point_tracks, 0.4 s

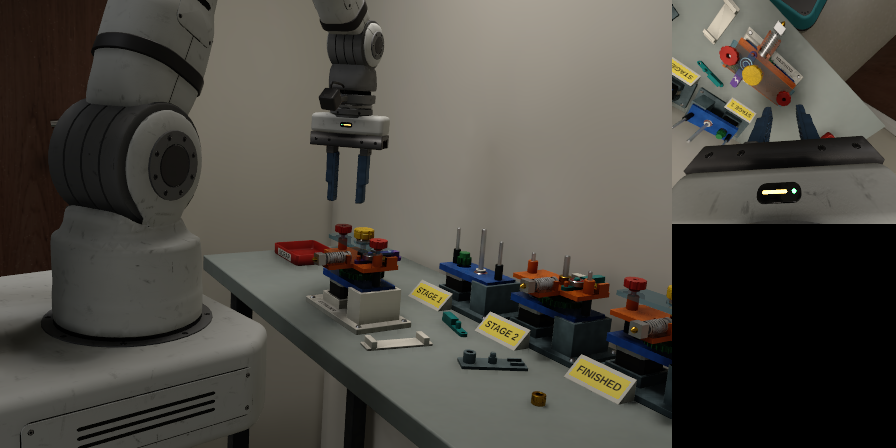R 16 -46 1107, -6 98 19, -95 -11 28, 34. Base. Camera 349, 5 -98 -20
0: (350.2, 114.1, 1.084)
1: (362.2, 194.6, 1.099)
2: (328.7, 191.1, 1.114)
base: (0.000, 0.000, 0.000)

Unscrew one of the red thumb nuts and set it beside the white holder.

0: (348.2, 123.4, 1.084)
1: (360.7, 203.7, 1.099)
2: (327.2, 200.4, 1.114)
